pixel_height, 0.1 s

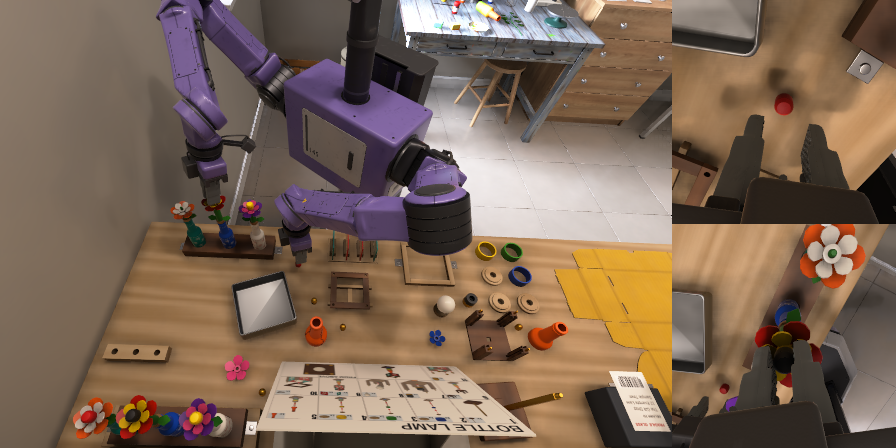R -257 593 491, -14 99 -10, -57 1 82, 16. L -57 771 446, 0 100 0, -29 0 96, 31. Base. Camera 833, 4 81 58, 100 -5 0

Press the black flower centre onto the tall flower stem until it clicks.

R210195239501500499485 L298253062500500500500 B500500500
